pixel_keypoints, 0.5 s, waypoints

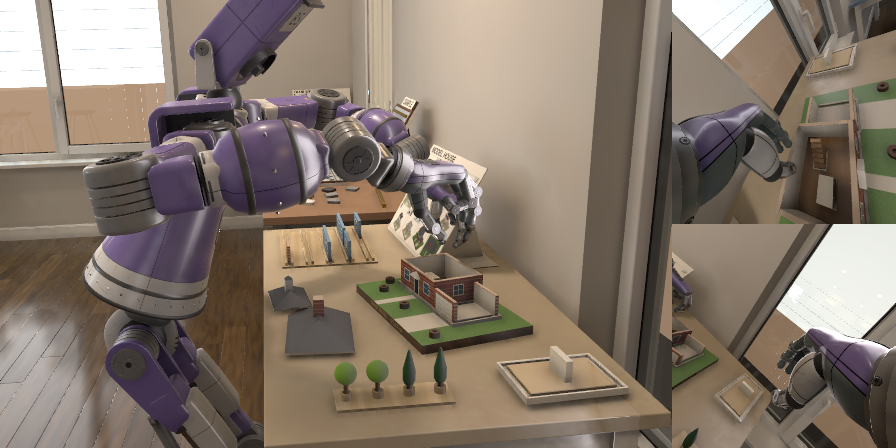R 175 0 1005, 41 81 42, 80 -54 26, 34, tips 15 22 124, 24 71 126, 6 71 126, -10 40 66. L 260 37 1541, 6 96 28, -82 -11 56, 22, tips 15 -28 124, 24 -65 126, 6 -65 125, -10 -40 66. Base. Camera 592, -2 -96 -27

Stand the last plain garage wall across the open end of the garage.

R587397500602513501628486500t500500500i500500500r500500500 L578436552575506556583513543t500502500i500497500m500498500r500500500 B500500500
